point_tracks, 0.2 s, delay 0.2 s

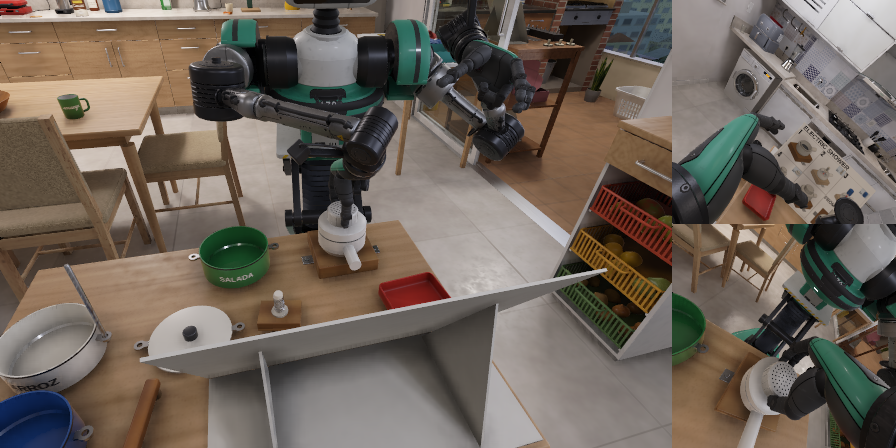R 12 -25 709, -2 80 60, -18 -59 79, 49, tips 16 15 124, 24 79 125, 6 80 125, -10 43 56, -22 42 50. L 221 -204 569, -52 70 -48, -85 -38 37, 96, tips 15 12 123, 24 -105 124, 6 -106 125, -10 -41 67, -21 -39 60. Base. Camera 508, 2 -81 -59
0: (343.6, 152.1, 0.638)
1: (345.0, 220.5, 0.682)
2: (337.8, 200.1, 0.736)
3: (0.016, 0.015, 0.124)
4: (0.024, 0.079, 0.125)
5: (0.006, 0.080, 0.125)
6: (-0.010, 0.043, 0.056)
7: (-0.022, 0.042, 0.050)
10: (503.8, 52.2, 0.627)
11: (443.5, 80.6, 0.590)
12: (518.9, 99.5, 0.547)
13: (0.015, 0.012, 0.123)
14: (0.024, -0.105, 0.124)
15: (0.006, -0.106, 0.125)
16: (-0.010, -0.041, 0.067)
17: (-0.021, -0.039, 0.060)
base: (0.000, 0.000, 0.000)

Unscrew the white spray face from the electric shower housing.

0: (346.3, 152.1, 0.636)
1: (346.8, 218.2, 0.687)
2: (340.3, 201.4, 0.731)
3: (0.017, 0.015, 0.124)
4: (0.024, 0.079, 0.126)
5: (0.006, 0.079, 0.125)
6: (-0.011, 0.043, 0.056)
10: (503.9, 52.5, 0.627)
11: (443.7, 81.0, 0.590)
12: (519.1, 99.9, 0.548)
15: (0.005, -0.106, 0.125)
16: (-0.010, -0.040, 0.067)
17: (-0.021, -0.039, 0.059)
base: (0.000, 0.000, -0.001)
